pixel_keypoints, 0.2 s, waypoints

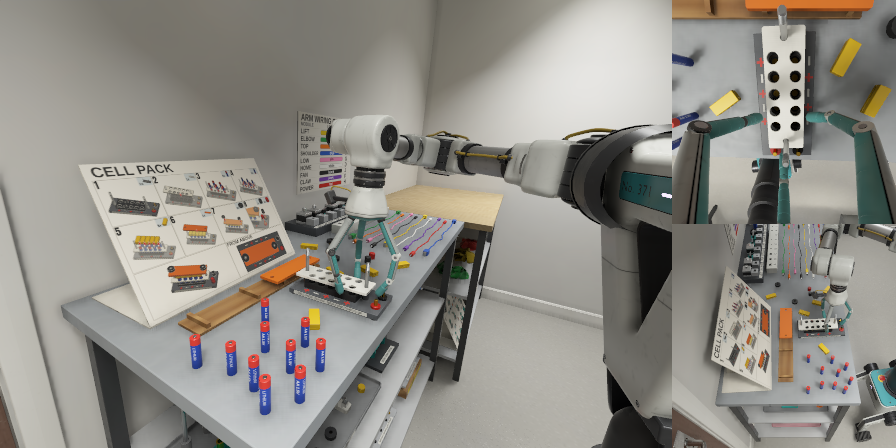R 47 124 615, -7 97 25, 86 -7 50, 75, tips 0 -43 199, 39 23 200, -37 21 199. Base. Camera 325, 5 -96 -27

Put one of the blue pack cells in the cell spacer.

R527504500503593502539582497t500500500i498499500m500500500 B500500500
